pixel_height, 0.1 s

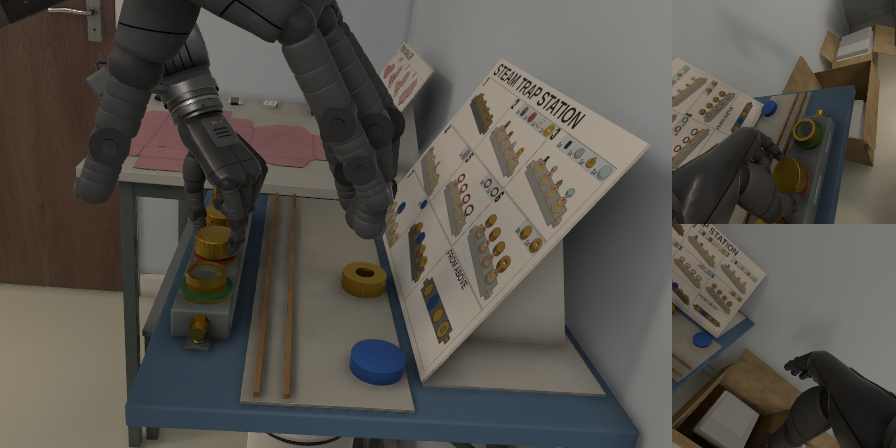R -36 104 261, 0 100 0, 99 0 12, 96, tips 15 -12 123, 21 106 124, 4 106 125, -13 107 122, -28 104 102. L -105 322 649, 0 100 1, -77 -1 64, 26, tips 14 -19 124, 14 -75 125, 6 -45 63, -10 -43 56, -22 -42 51. Base. Camera 386, 5 41 91, 99 -11 0

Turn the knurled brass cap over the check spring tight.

R229185282500500500500 L214235063499536501485t503485497i503519496m500500500r499499500l500500500 B500500500
